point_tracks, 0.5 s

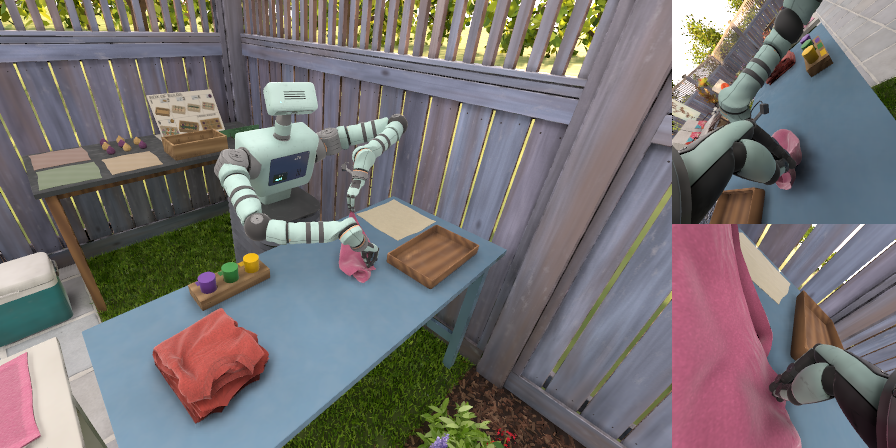R 117 146 1210, -3 85 53, 90 -21 37, 0, tips 12 39 104, 18 39 104, 4 37 105. L 59 -62 1296, -4 85 53, 29 -50 82, 0, tips 9 -45 100, 15 -40 103, 2 -46 106. Base. Camera 775, 4 -85 -53
0: (369.8, 235.8, 1.146)
1: (364.7, 263.6, 1.206)
2: (369.5, 262.2, 1.214)
3: (0.012, 0.039, 0.104)
4: (0.018, 0.039, 0.104)
5: (0.004, 0.037, 0.105)
10: (352.3, 179.1, 1.233)
11: (350.8, 206.1, 1.305)
12: (349.6, 208.4, 1.288)
13: (0.009, -0.045, 0.100)
14: (0.015, -0.040, 0.103)
15: (0.002, -0.046, 0.106)
base: (0.000, 0.000, 0.000)

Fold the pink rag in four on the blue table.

0: (372.0, 227.4, 1.123)
1: (366.8, 256.2, 1.183)
2: (371.6, 254.8, 1.190)
3: (0.016, 0.062, 0.092)
4: (0.015, 0.024, 0.097)
5: (0.004, 0.030, 0.101)
10: (352.4, 179.1, 1.233)
11: (350.9, 206.1, 1.305)
12: (349.6, 208.4, 1.288)
13: (0.015, -0.056, 0.094)
14: (0.016, -0.031, 0.099)
15: (0.004, -0.037, 0.101)
